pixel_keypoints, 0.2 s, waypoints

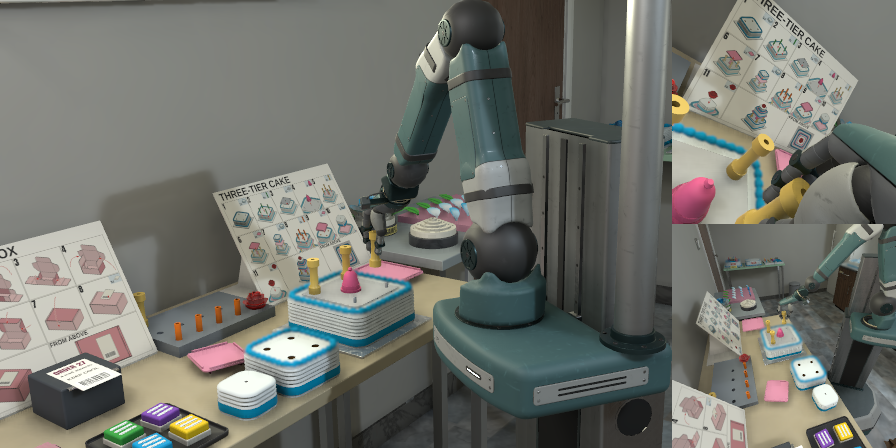R 85 47 1696, 0 93 37, -34 -35 87, 11, tips 15 33 124, 24 59 125, 6 59 126. Base. Camera 1413, -5 -97 -25

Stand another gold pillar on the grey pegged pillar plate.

R548469503549549506546544500t500504499i500498499m500498499 B500500500
